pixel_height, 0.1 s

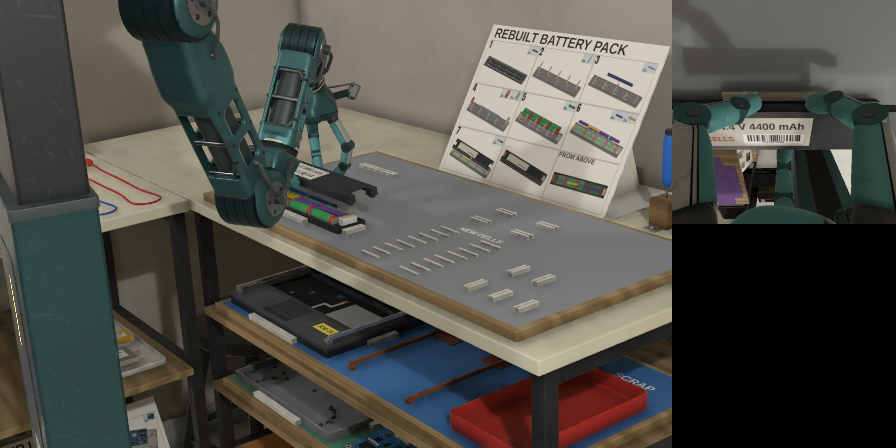R -62 512 1815, 6 100 3, 7 2 -100, 62, tips 0 -35 150, 29 17 150, -43 25 153. Base. Camera 594, -2 32 95, 100 6 0

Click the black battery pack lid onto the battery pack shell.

R306179066500500501485t500507498i488493496m527484493
